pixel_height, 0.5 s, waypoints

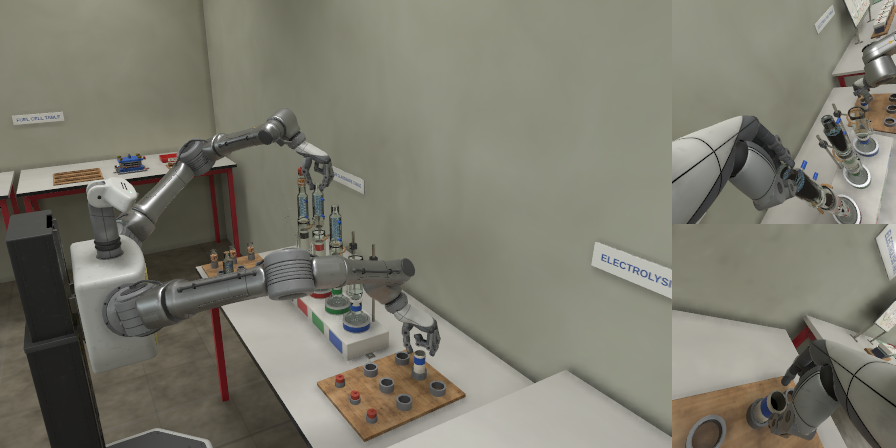R 216 826 1215, 3 100 -1, 95 -3 -30, 27, tips 14 21 134, 17 80 136, 7 47 80, -11 43 71. L -70 470 1626, 0 100 0, -100 0 7, 16, tips 15 -31 134, 25 -63 136, 6 -64 135, -11 -47 60. Base. Camera 924, -1 35 94, 100 2 0

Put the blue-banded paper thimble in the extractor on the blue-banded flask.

R420351090500500500473t501509499i500488500m501500500r501500500 L317185454499501500486t494474491i497515494m499512494r500500500 B500500500
